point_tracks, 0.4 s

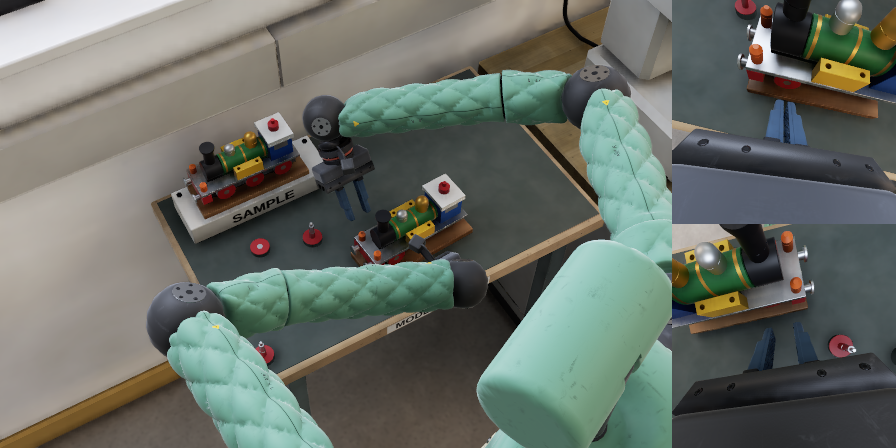R 43 -28 1836, 31 84 44, -85 45 -28, 27. L 148 92 1778, -35 -6 93, 84 -45 29, 4. Base. Camera 1552, -4 -59 -81
0: (338.4, 157.2, 1.783)
1: (366.2, 203.8, 1.843)
2: (346.7, 214.3, 1.830)
10: (438.6, 276.7, 1.666)
11: (415.4, 267.0, 1.781)
12: (405.4, 272.7, 1.774)
base: (0.000, 0.000, 0.000)

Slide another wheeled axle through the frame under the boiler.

0: (335.8, 160.2, 1.739)
1: (354.7, 200.1, 1.829)
2: (334.9, 210.6, 1.816)
10: (438.1, 276.6, 1.666)
11: (415.6, 266.6, 1.782)
12: (404.3, 273.0, 1.774)
